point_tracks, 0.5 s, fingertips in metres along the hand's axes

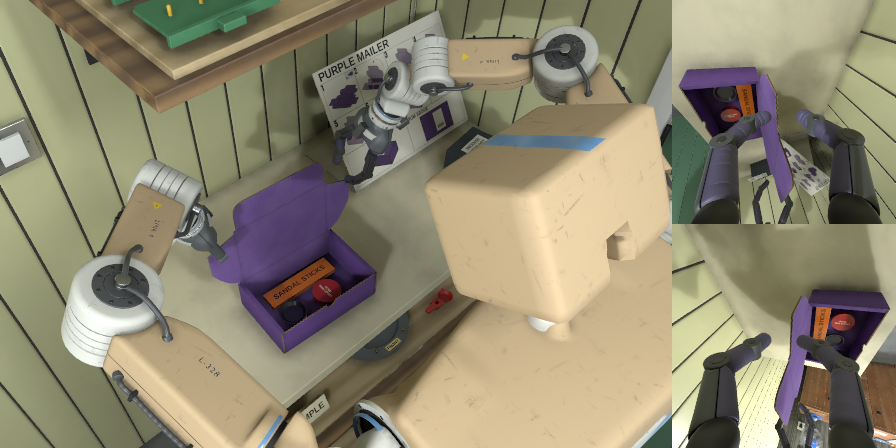R 16 -111 1221, -45 55 70, 48 81 -33, 29, tips 0 -23 146, 0 22 146. L -225 33 1092, 4 26 96, -70 -68 21, 29, tips 0 23 146, 0 -23 147. Base. Camera 1053, 0 -67 -74
0: (373.1, 127.0, 1.137)
1: (337.1, 157.5, 1.229)
2: (349.1, 176.8, 1.213)
3 thumb: (0.000, -0.023, 0.146)
4 index: (0.000, 0.022, 0.146)
10: (190.2, 224.1, 0.976)
11: (199.1, 232.0, 1.097)
12: (217.2, 251.1, 1.087)
13 thumb: (0.000, 0.023, 0.146)
14 index: (0.000, -0.023, 0.147)
base: (0.000, 0.000, 0.000)

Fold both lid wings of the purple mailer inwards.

0: (366.8, 149.5, 1.164)
1: (331.9, 177.6, 1.256)
2: (343.8, 197.0, 1.240)
3 thumb: (0.000, -0.024, 0.146)
4 index: (0.000, 0.023, 0.146)
10: (206.2, 238.8, 1.016)
11: (211.4, 245.3, 1.137)
12: (229.8, 263.1, 1.128)
14 index: (0.000, -0.023, 0.146)
